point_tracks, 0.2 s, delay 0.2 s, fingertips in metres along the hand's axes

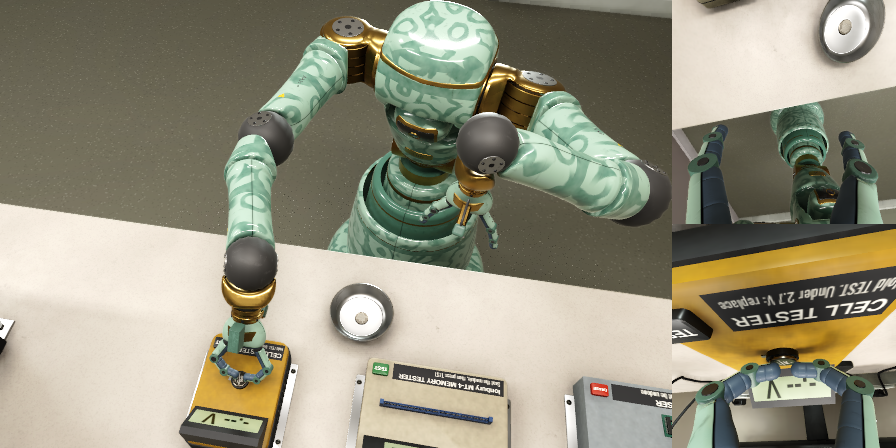R -128 210 742, -14 94 32, 97 19 -15, 6, tips 0 -8 82, 0 10 83. L 166 9 754, 0 57 82, -91 -35 24, 83, tips 0 50 96, 0 -49 97. Camera 1576, 0 -57 -82
0: (246.3, 300.4, 0.704)
1: (229.3, 378.6, 0.744)
2: (248.0, 383.2, 0.740)
3 thumb: (0.000, -0.008, 0.082)
4 index: (0.000, 0.010, 0.083)
10: (476.3, 173.0, 0.655)
11: (421.6, 216.5, 0.767)
12: (494.6, 243.2, 0.742)
13 thumb: (0.000, 0.050, 0.096)
14 index: (0.000, -0.049, 0.097)

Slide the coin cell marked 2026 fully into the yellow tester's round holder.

0: (244.6, 306.0, 0.713)
1: (228.1, 382.6, 0.754)
2: (246.2, 387.1, 0.750)
3 thumb: (0.000, -0.009, 0.086)
4 index: (0.000, 0.007, 0.087)
10: (475.8, 173.3, 0.655)
11: (421.3, 216.8, 0.767)
12: (494.4, 243.5, 0.742)
